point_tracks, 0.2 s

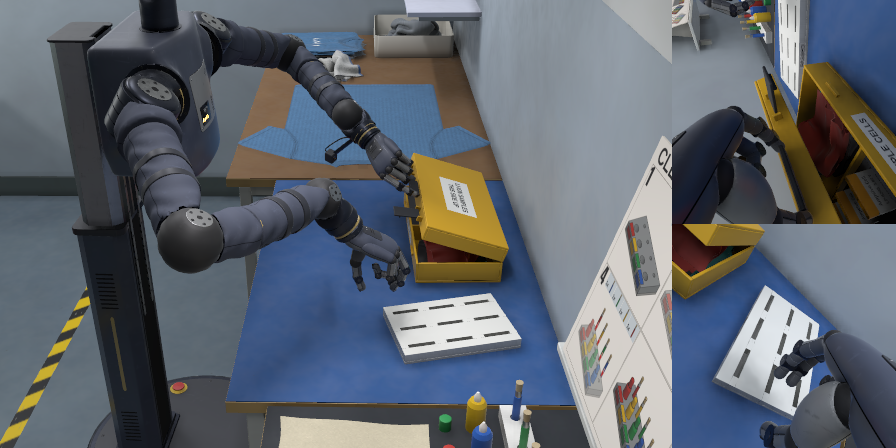R 78 112 1517, 1 88 48, 99 -7 10, 44, tips 15 18 124, 24 76 125, 6 77 125, -10 40 66, -21 39 59. L 173 -88 1823, 80 53 29, 0 -48 88, 44, tips 15 -6 124, 14 -85 125, 6 -45 63, -10 -43 56, -22 -42 51. Base. Camera 946, -1 -88 -48
0: (377.1, 226.8, 1.459)
1: (359.6, 283.4, 1.514)
2: (392.8, 280.9, 1.520)
3: (0.015, 0.018, 0.124)
4: (0.024, 0.076, 0.125)
5: (0.006, 0.077, 0.125)
6: (-0.010, 0.040, 0.066)
7: (-0.021, 0.039, 0.059)
10: (369.6, 155.2, 1.789)
11: (409.7, 178.3, 1.851)
12: (412.0, 190.7, 1.795)
13: (0.015, -0.006, 0.124)
14: (0.014, -0.085, 0.125)
15: (0.006, -0.045, 0.063)
16: (-0.010, -0.043, 0.056)
17: (-0.022, -0.042, 0.051)
base: (0.000, 0.000, 0.000)

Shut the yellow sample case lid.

0: (377.0, 226.8, 1.459)
1: (359.6, 283.4, 1.514)
2: (392.8, 280.9, 1.520)
3: (0.015, 0.017, 0.124)
10: (367.0, 161.4, 1.796)
11: (407.2, 185.6, 1.852)
12: (408.9, 195.3, 1.809)
13: (0.015, -0.028, 0.122)
14: (0.016, -0.065, 0.123)
15: (0.006, -0.044, 0.064)
16: (-0.011, -0.043, 0.055)
